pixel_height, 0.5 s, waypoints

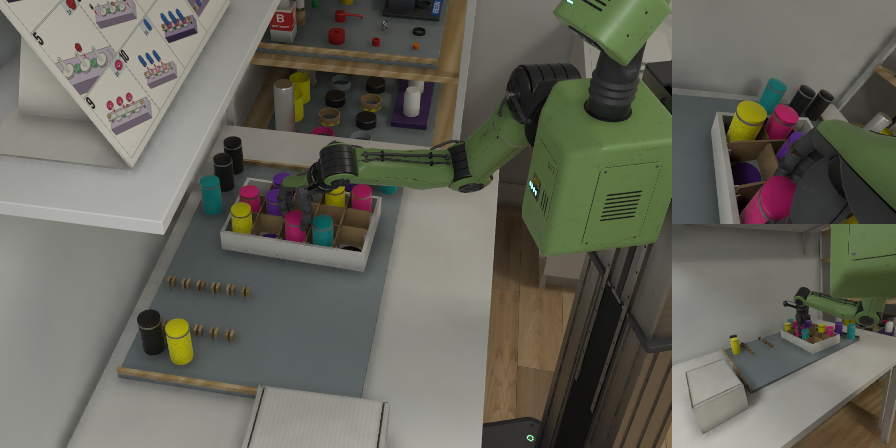R -83 1192 1375, -8 100 -5, -59 0 81, 37, tips 15 18 125, 24 70 125, 6 70 125, -11 43 56. Base. Camera 1293, 0 66 75, 100 0 0

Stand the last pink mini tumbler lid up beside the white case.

R294217102500500500505t500498500i500503500m500503500r500500500 B500500500
